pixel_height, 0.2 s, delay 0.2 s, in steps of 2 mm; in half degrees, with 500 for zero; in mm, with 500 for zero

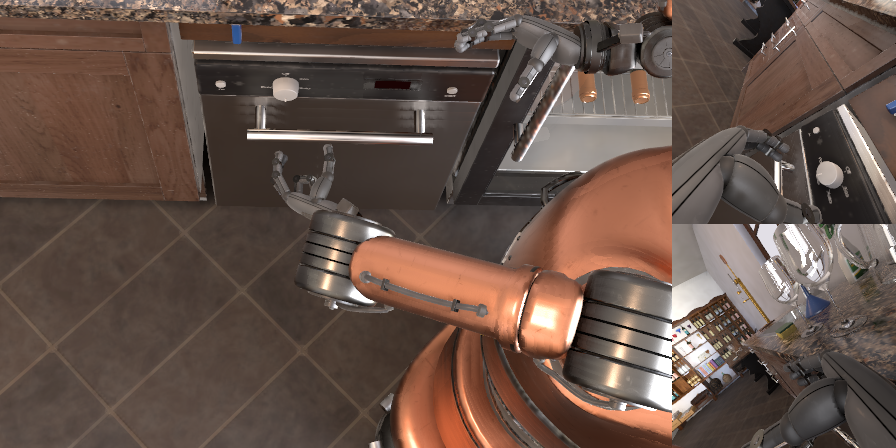R 252 1040 598, -78 9 -61, -61 5 79, 81, tips 13 -10 103, 18 89 104, 3 90 105, -11 90 102. L 32 1329 603, -2 -2 100, 90 -44 1, 63, tips 12 -1 104, 20 -77 105, 5 -77 105, -8 -34 55. Camera 1984, 6 94 35, 100 -6 0

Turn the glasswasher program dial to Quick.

done
